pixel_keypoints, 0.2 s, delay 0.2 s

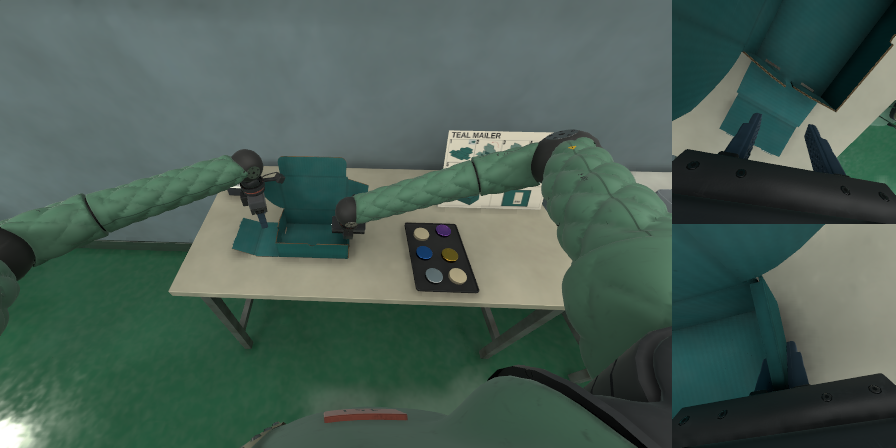R 43 38 967, 1 36 93, 100 3 -2, 9. L -244 -22 872, 1 67 75, 29 71 -64, 57. Base. Head -12 48. Camera 1552, 0 -66 -75

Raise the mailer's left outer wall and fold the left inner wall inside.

R512498502509515502513515503 L390451533408494547397487512 B500500500
